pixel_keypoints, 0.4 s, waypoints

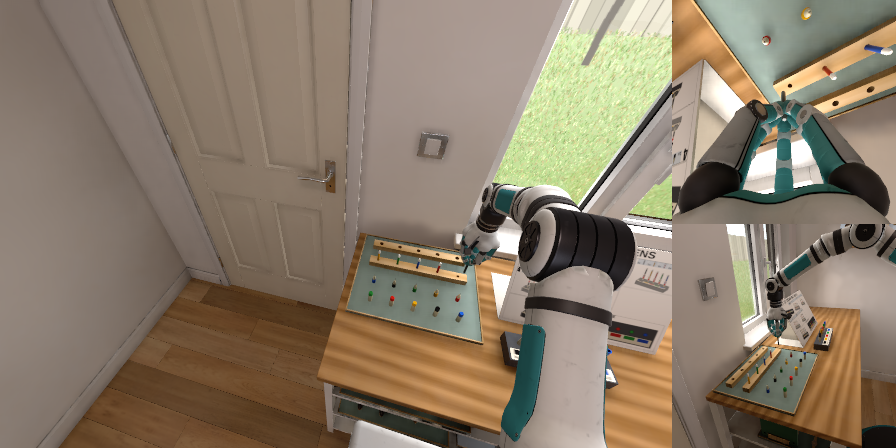R 431 115 922, 0 73 68, 14 -68 72, 4, tips 0 -9 147, 8 -3 149, 6 9 147, -6 9 149, -10 -3 147. Base. Camera 845, 0 -73 -68

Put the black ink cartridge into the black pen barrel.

R672522393656568406655563399t500505497i487505493m496492495r506493495l506501497 B500500500
